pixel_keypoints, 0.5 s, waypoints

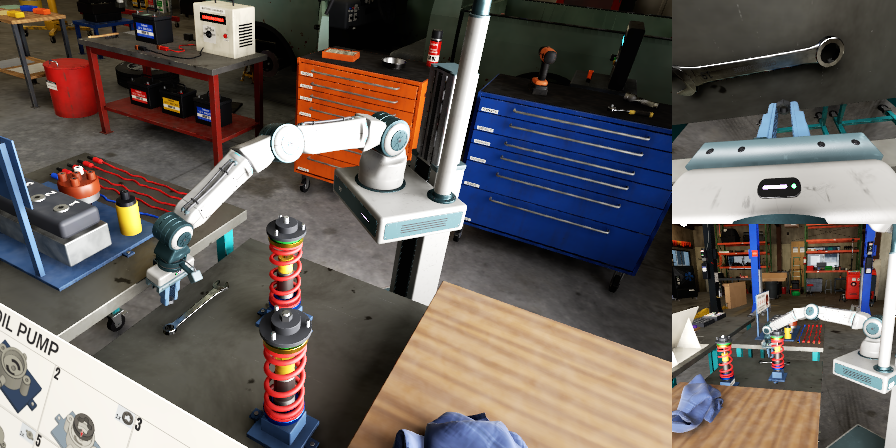R -428 188 1229, -24 77 59, -52 41 -75, 18. Base. Camera 868, 7 -85 -52

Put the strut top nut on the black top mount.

R373474420371531421365540422 B500500500
